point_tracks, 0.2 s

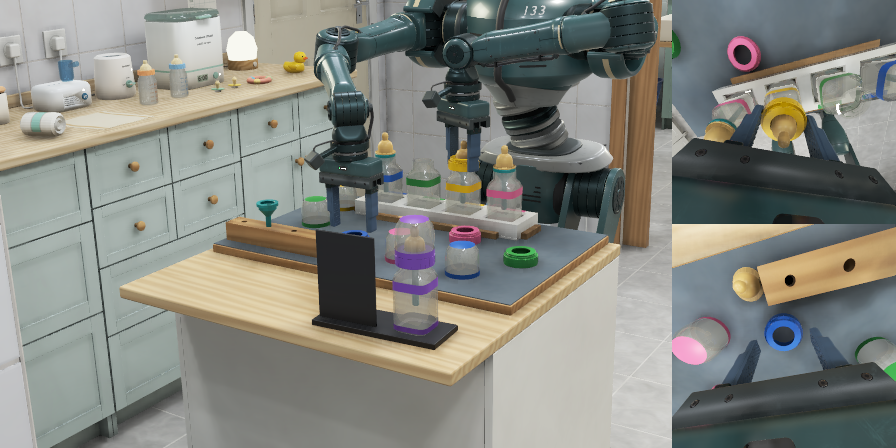R 31 -4 1820, 5 95 29, -81 -14 57, 70. L 241 -118 1895, 4 95 30, -46 -25 86, 57. Base. Camera 1401, -4 -95 -30
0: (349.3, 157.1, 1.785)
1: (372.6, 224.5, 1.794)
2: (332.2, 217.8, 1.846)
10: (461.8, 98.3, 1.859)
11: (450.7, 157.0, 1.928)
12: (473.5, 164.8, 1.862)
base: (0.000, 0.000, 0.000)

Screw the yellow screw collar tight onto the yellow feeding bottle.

0: (349.2, 157.2, 1.785)
1: (372.5, 224.6, 1.795)
2: (332.1, 217.9, 1.846)
10: (461.6, 99.4, 1.860)
11: (458.9, 157.2, 1.930)
12: (464.3, 166.5, 1.862)
